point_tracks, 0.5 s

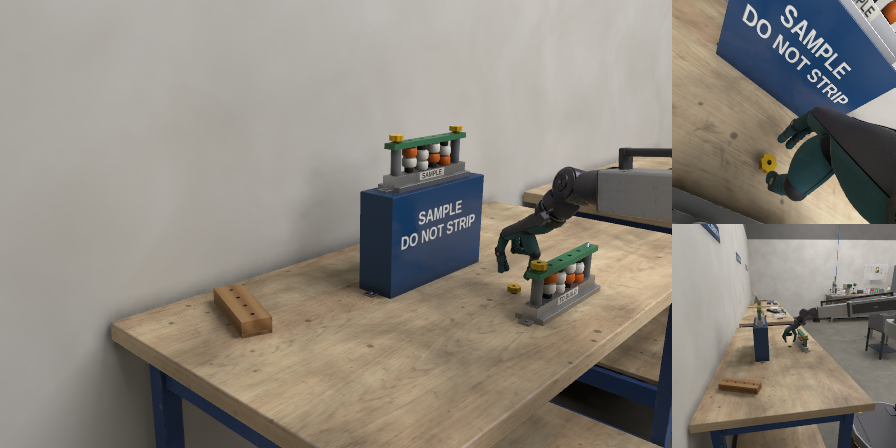R 385 99 1402, 0 96 28, -65 -21 73, 44, tips 15 18 122, 24 77 123, 6 77 123, -9 31 78, -18 32 70. Base. Camera 526, 0 -96 -27
0: (518.6, 215.0, 1.368)
1: (527.2, 272.9, 1.378)
2: (502.0, 265.1, 1.425)
3: (0.015, 0.018, 0.122)
4: (0.024, 0.077, 0.123)
5: (0.006, 0.077, 0.123)
6: (-0.009, 0.031, 0.078)
7: (-0.018, 0.032, 0.070)
base: (0.000, 0.000, 0.000)

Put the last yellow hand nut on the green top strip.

0: (517.7, 223.7, 1.374)
1: (526.3, 281.4, 1.383)
2: (501.1, 273.5, 1.429)
6: (-0.009, 0.031, 0.077)
7: (-0.018, 0.033, 0.071)
